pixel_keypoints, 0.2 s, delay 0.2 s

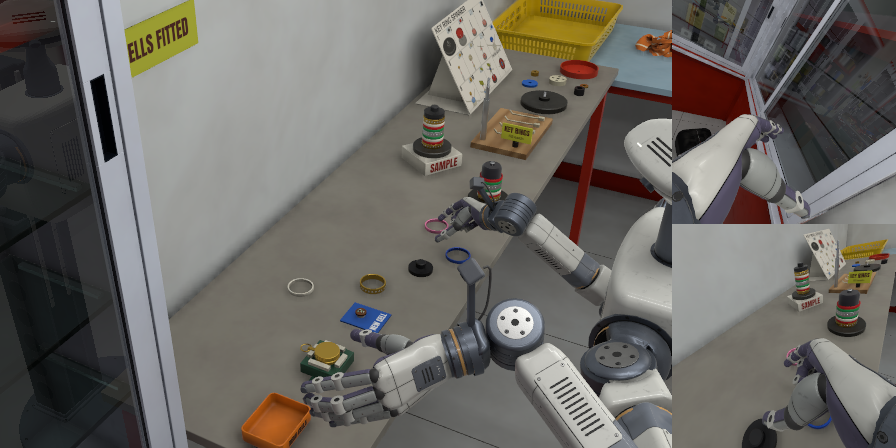R 247 6 1897, -73 48 49, 18 -55 82, 48, tips 15 3 125, 15 90 125, 6 44 74, -10 41 66, -22 40 59. L 0 173 1011, -82 1 57, 50 -47 73, 96, tips 15 12 123, 21 -106 124, 4 -106 125, -13 -107 122, -28 -104 102. Base. Camera 1127, -1 -84 -54

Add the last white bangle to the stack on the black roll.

R609483485568540477567512481t500500500i500500500m500500500r500500500l500500500 L583718500521665500475748500 B500500500
